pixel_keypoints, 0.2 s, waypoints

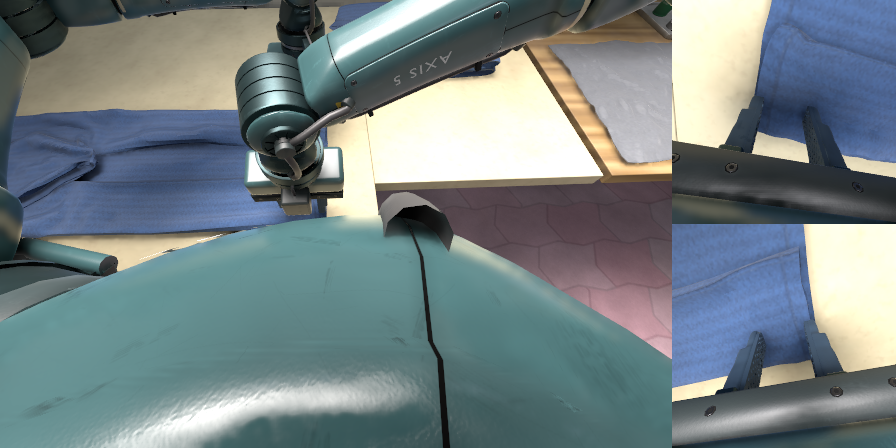R -48 -29 418, 0 31 95, 100 -5 2, 40. L -49 -204 514, 1 53 85, -100 4 -1, 41. Base. Head 12 62. Camera 1155, 0 -47 -88

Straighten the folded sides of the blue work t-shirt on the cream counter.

R458414518452473513487471513 L467241508459342506487341507 B500500500 E500499
